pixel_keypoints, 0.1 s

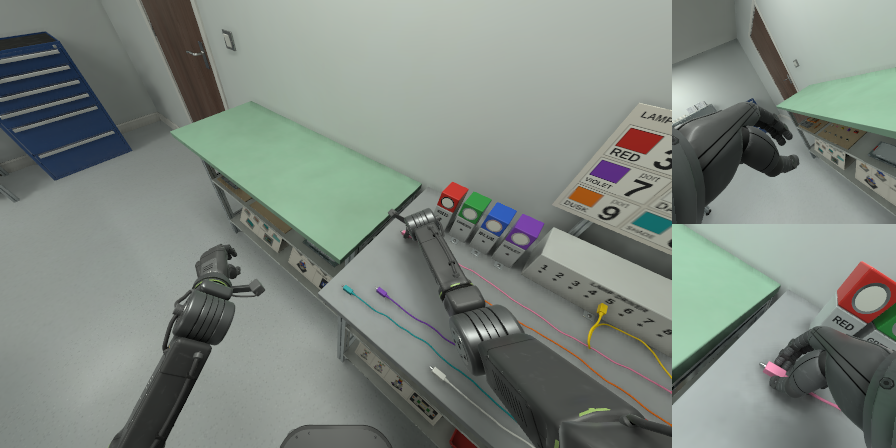R 236 31 843, -19 52 83, 68 -55 50, 13, tips 13 26 104, 19 52 105, 7 52 105, -8 34 50, -18 33 45. L -233 88 590, 2 18 98, 48 86 -17, 21, tips 12 -23 104, 19 -57 106, 6 -56 105, -9 -34 56, -18 -32 50. Base. Head 0 48. Camera 1512, 0 -67 -74

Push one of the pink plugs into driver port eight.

R589483500567518497575508503t500497500i500502500m500504500r500500500l500500500 L371552500402570499393542501t500500500m500500500r500500500l500500500
